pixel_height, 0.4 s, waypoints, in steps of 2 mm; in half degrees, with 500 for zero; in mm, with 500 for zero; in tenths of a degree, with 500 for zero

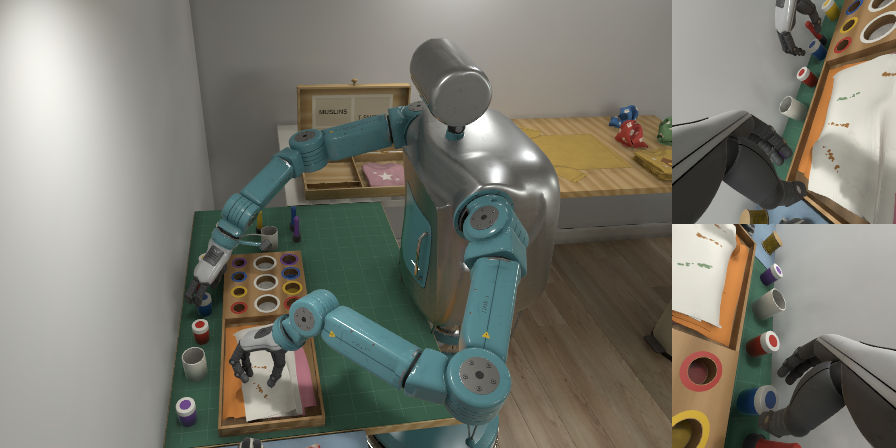R -281 862 888, -28 95 14, -45 0 -89, 50, tips 15 15 125, 21 79 125, 4 79 126. L -116 821 618, -7 98 -19, 93 -1 -36, 34, tips 15 -22 124, 21 -71 125, 4 -72 126. Base. Camera 1696, 2 59 81, 100 -4 0

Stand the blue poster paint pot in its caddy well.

R204299403t500500500i500500500m500500500 L259376438500500500501t500500500i500500500m500500500 B500500500
